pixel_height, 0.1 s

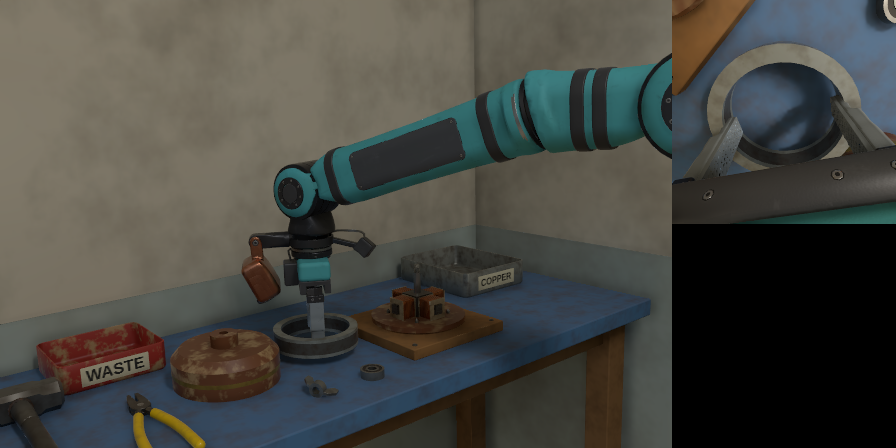R -48 368 1057, 0 100 0, 9 0 -100, 90. Base. Camera 405, -1 19 98, 100 4 0

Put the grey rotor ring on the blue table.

R316336025500500500520 B500500500
